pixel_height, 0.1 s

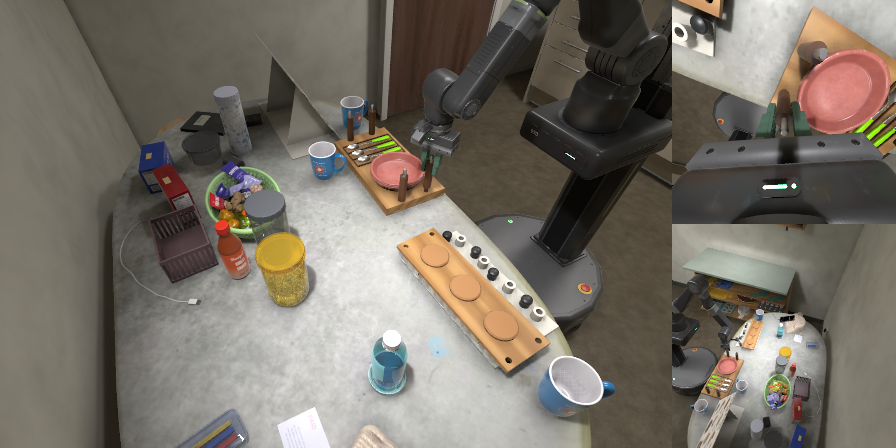R 222 635 792, 0 100 1, -81 -1 59, 21. Base. Camera 748, -4 73 68, 100 5 0

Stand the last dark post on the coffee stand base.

R429169107500500500479 B500500500
